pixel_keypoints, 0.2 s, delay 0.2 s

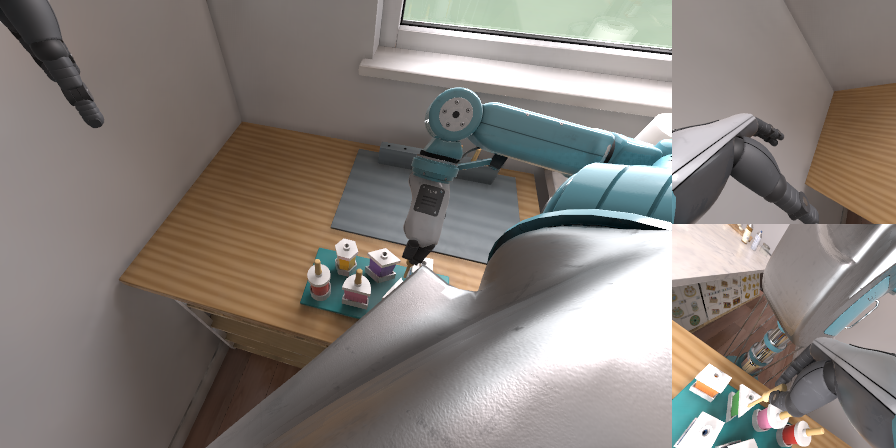R 134 50 500, 0 60 80, -37 74 -56, 1, tips 16 35 124, 16 56 125, 6 45 63. L -266 -138 299, 0 59 81, 64 62 -45, 96, tips 15 12 123, 21 -106 124, 4 -106 125. Base. Head -40 54. Camera 659, 0 -59 -81

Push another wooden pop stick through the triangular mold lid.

R593498490575555489574567494t501509497i501491497m500500500 L128097501255335500228265500 B500500500 E501499
